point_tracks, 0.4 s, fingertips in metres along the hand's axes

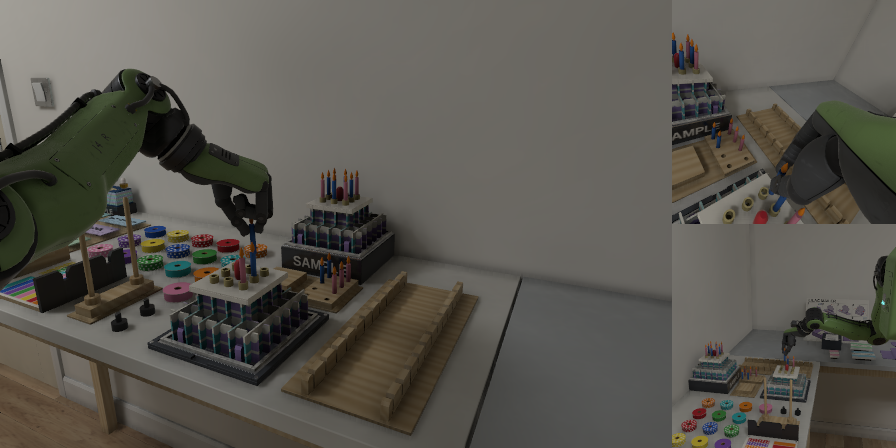R -122 3 670, 8 83 55, 98 -15 9, 0, tips 15 38 124, 16 56 125, 7 44 67, -10 41 60. Base. Camera 367, 0 -96 -29
0: (233.7, 148.5, 0.605)
1: (243.2, 226.2, 0.670)
2: (257.1, 224.1, 0.671)
3 thumb: (0.015, 0.038, 0.124)
4 index: (0.016, 0.056, 0.125)
5 middle: (0.007, 0.044, 0.067)
6 ring: (-0.010, 0.041, 0.060)
base: (0.000, 0.000, 0.000)

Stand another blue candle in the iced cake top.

0: (209.0, 163.5, 0.583)
1: (217.7, 242.1, 0.648)
2: (232.2, 240.1, 0.651)
3 thumb: (0.015, 0.044, 0.123)
4 index: (0.017, 0.051, 0.123)
